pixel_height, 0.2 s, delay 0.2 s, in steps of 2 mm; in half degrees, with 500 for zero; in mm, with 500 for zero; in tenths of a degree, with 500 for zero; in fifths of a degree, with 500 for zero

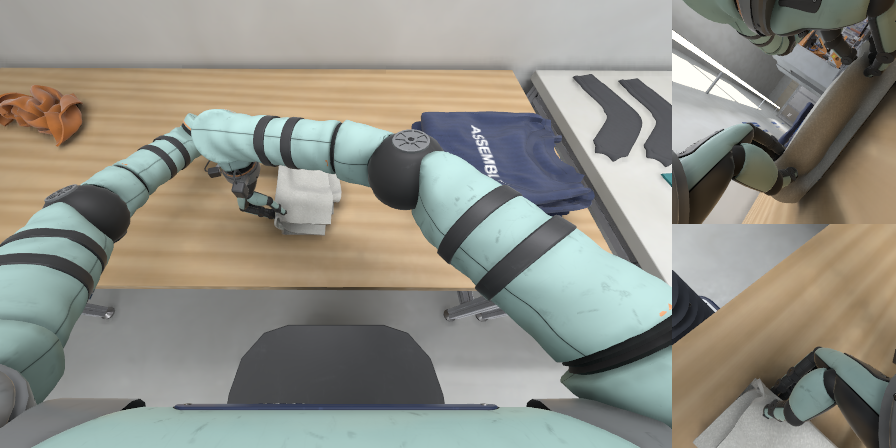R -133 473 270, 66 74 -10, -75 67 -2, 6, tips 12 19 105, 18 38 104, 4 39 105. L -124 473 427, 67 74 3, -74 67 10, 6, tips 13 -35 102, 17 -53 105, 4 -53 105. Base. Head 0 53. Camera 1312, 0 89 46, 100 0 0

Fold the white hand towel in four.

R284215419500500500494t503527491i497488494m501492496 L294159419500500500495t502486494i500514495m500505498 B501519499
